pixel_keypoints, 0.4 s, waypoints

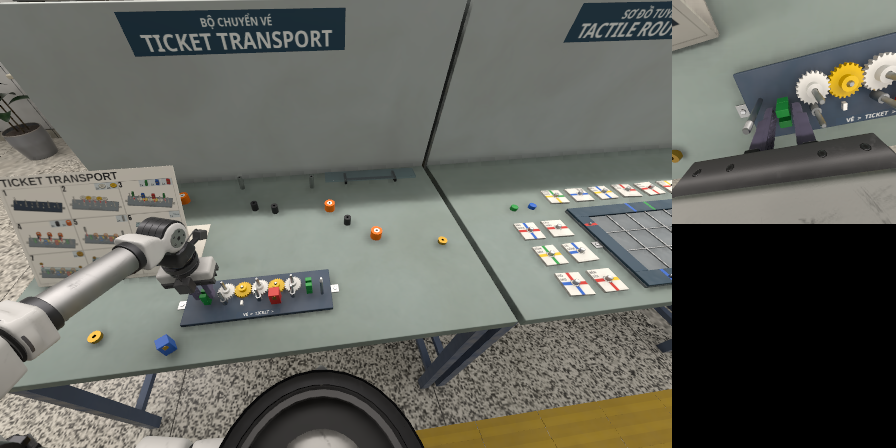R -334 177 668, 0 69 72, 99 -9 8, 24. Base. Camera 1470, 0 -69 -72

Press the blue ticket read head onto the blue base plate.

R336557437349602445368598445 B500500500
